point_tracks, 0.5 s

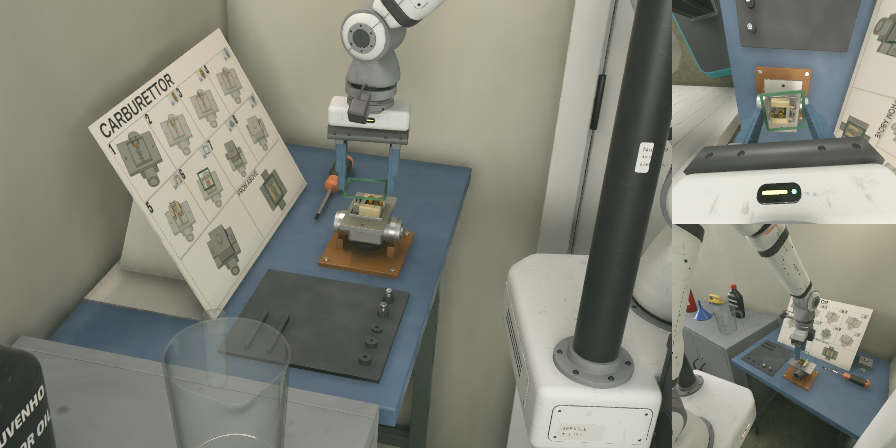R 44 -60 1279, -2 87 49, -99 -9 10, 60. Base. Camera 699, 2 -87 -49
0: (369.3, 103.2, 1.220)
1: (393.4, 183.5, 1.275)
2: (338.1, 179.0, 1.283)
base: (0.000, 0.000, 0.000)

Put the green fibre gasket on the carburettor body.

0: (372.7, 122.1, 1.250)
1: (393.9, 201.0, 1.301)
2: (344.2, 193.7, 1.317)
